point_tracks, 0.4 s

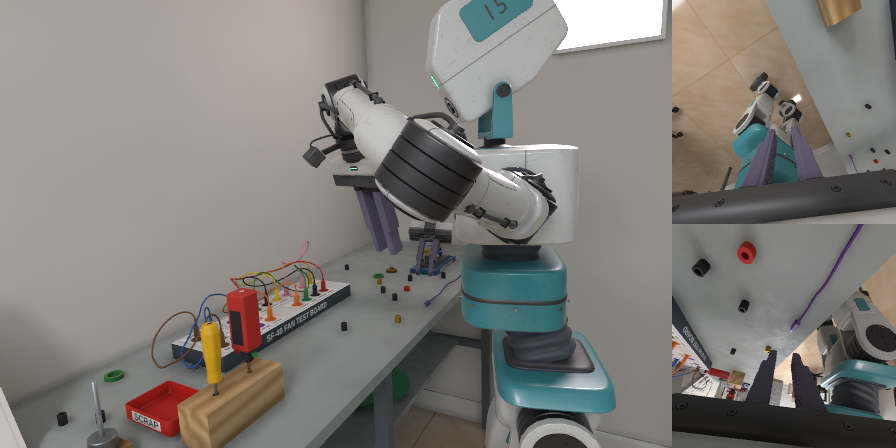R 260 137 1350, -25 80 -55, 95 7 -32, 24. L 91 36 800, 29 89 34, -61 -10 78, 24. Base. Camera 1324, -6 -98 -17
0: (428.8, 236.5, 1.416)
1: (415.9, 268.8, 1.356)
2: (430.9, 270.4, 1.343)
10: (368.5, 179.8, 0.759)
11: (378.2, 241.9, 0.817)
12: (395.9, 245.2, 0.783)
base: (0.000, 0.000, 0.000)

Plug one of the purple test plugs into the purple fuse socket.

0: (434.7, 246.0, 1.418)
1: (421.7, 279.8, 1.366)
2: (436.5, 280.9, 1.348)
10: (368.1, 179.7, 0.760)
11: (377.8, 241.8, 0.818)
12: (395.5, 245.1, 0.783)
